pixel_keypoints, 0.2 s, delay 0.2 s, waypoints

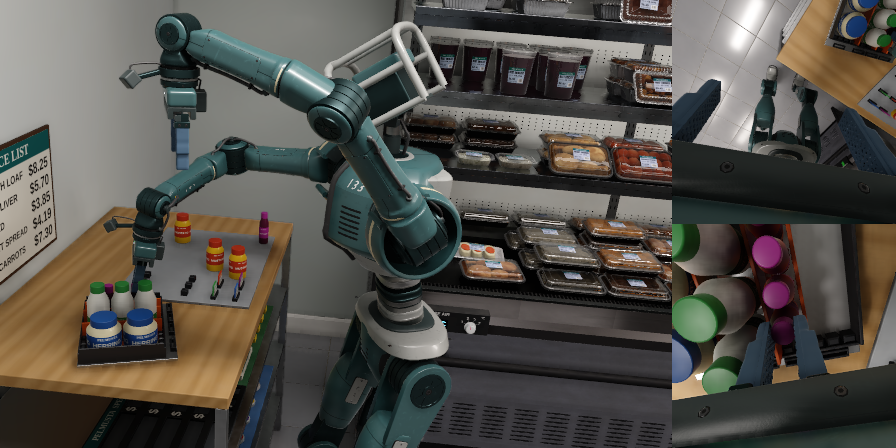R -473 145 1636, -26 92 28, -27 -35 90, 19. L -278 -125 1225, -7 93 35, -28 -36 89, 110. Base. Camera 850, 7 -93 -35

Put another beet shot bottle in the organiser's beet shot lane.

R311520500301597498301583503 L344293500 B500500500
